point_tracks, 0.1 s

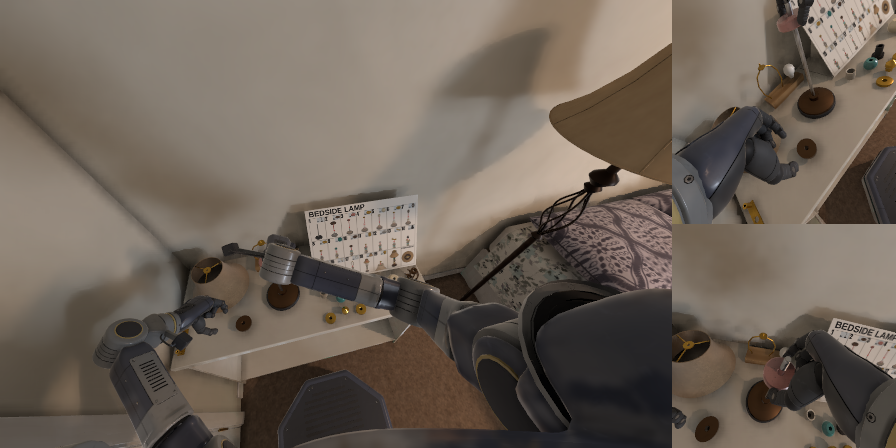R -197 107 659, -37 58 72, 3 -77 64, 33, tips 16 14 124, 15 80 125, 6 45 63, -10 42 56, -22 42 51. L -344 284 660, 21 65 73, -20 76 -62, 26, tips 15 -18 124, 15 -76 126, 6 -44 74, -10 -40 66, -21 -39 60. Base. Camera 832, 0 -64 -77
0: (275.4, 237.5, 0.572)
1: (266.0, 267.5, 0.642)
2: (270.0, 251.7, 0.676)
3: (0.016, 0.014, 0.124)
4: (0.015, 0.080, 0.125)
5: (0.006, 0.045, 0.063)
6: (-0.010, 0.042, 0.056)
7: (-0.022, 0.042, 0.051)
10: (190.6, 303.3, 0.573)
11: (214.0, 327.4, 0.646)
12: (222.3, 311.3, 0.675)
13: (0.015, -0.018, 0.124)
14: (0.015, -0.076, 0.126)
15: (0.006, -0.044, 0.074)
16: (-0.010, -0.040, 0.066)
17: (-0.021, -0.039, 0.060)
base: (0.000, 0.000, 0.000)

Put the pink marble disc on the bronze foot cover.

0: (278.7, 246.9, 0.605)
1: (269.9, 272.1, 0.680)
2: (272.5, 261.1, 0.704)
3: (0.017, 0.029, 0.122)
4: (0.016, 0.065, 0.123)
6: (-0.011, 0.042, 0.056)
10: (190.6, 303.2, 0.573)
11: (214.0, 327.4, 0.646)
12: (222.3, 311.3, 0.675)
15: (0.006, -0.044, 0.073)
16: (-0.010, -0.040, 0.065)
